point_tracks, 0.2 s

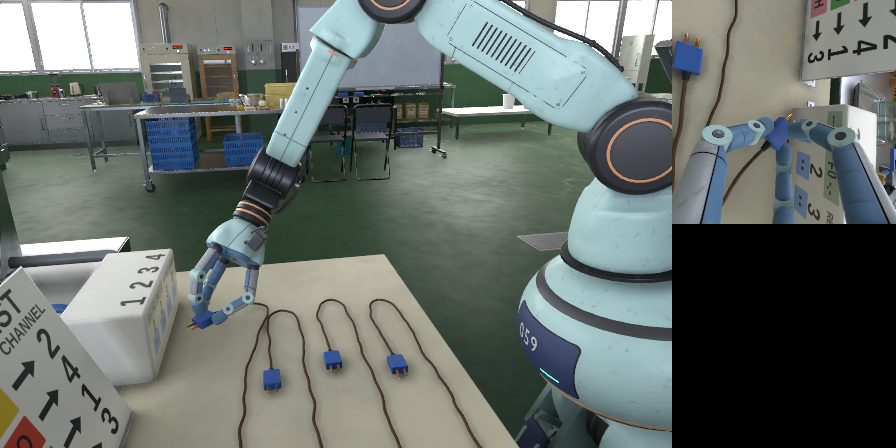R -201 133 733, -38 87 -31, -93 -37 9, 21, tips 0 -21 146, 11 7 143, -19 10 146. Base. Camera 445, -2 -95 -32
0: (239.2, 240.4, 0.770)
1: (217.0, 314.3, 0.731)
2: (193.1, 304.1, 0.735)
3: (0.000, -0.021, 0.146)
4: (0.011, 0.007, 0.143)
5: (-0.019, 0.010, 0.146)
base: (0.000, 0.000, 0.000)

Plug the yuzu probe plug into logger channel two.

0: (245.0, 239.1, 0.771)
1: (212.7, 309.0, 0.739)
2: (199.2, 301.6, 0.745)
3: (0.000, -0.016, 0.144)
4: (0.011, 0.006, 0.143)
5: (-0.014, 0.003, 0.143)
